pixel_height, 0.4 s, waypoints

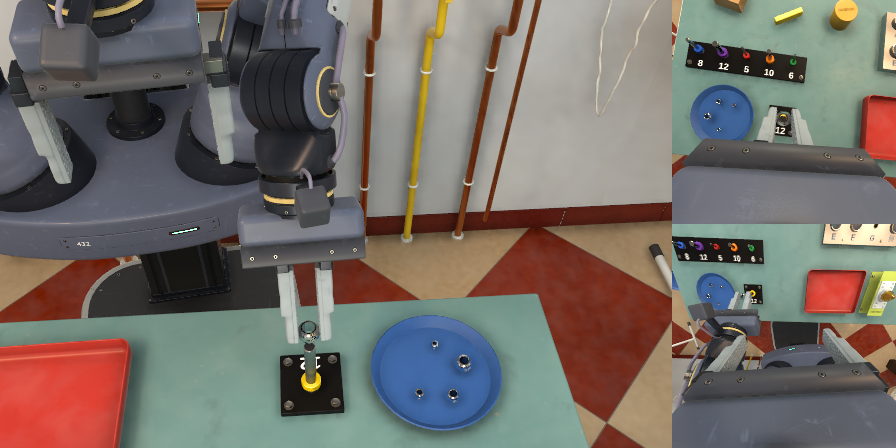R -145 337 383, 0 100 0, -98 0 -19, 110. L -26 541 365, 6 87 -49, -99 0 -11, 20. Camera 668, 0 74 68, 100 0 0

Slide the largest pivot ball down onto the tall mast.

R143153330500500500500 L308333112500500500490
